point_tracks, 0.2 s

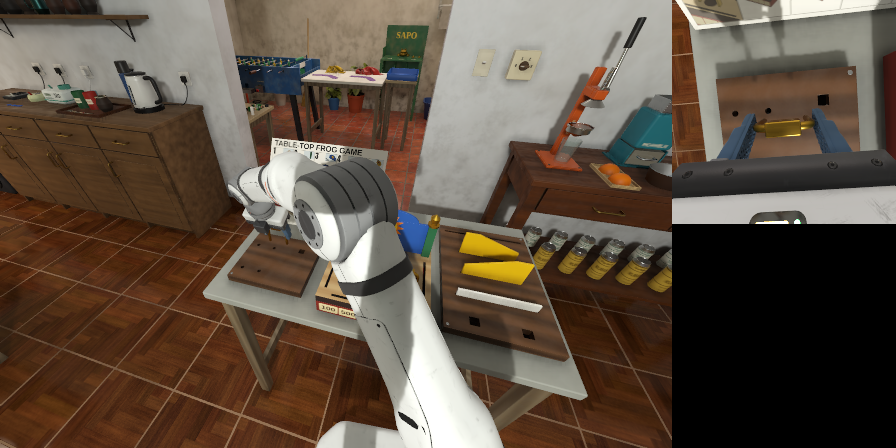R -177 26 791, 10 50 86, 96 18 -21, 63. Base. Camera 603, 0 -77 -63
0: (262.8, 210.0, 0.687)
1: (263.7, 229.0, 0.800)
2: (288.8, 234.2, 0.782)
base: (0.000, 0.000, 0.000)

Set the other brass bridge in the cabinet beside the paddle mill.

0: (276.0, 210.1, 0.661)
1: (276.7, 230.2, 0.772)
2: (299.8, 234.9, 0.756)
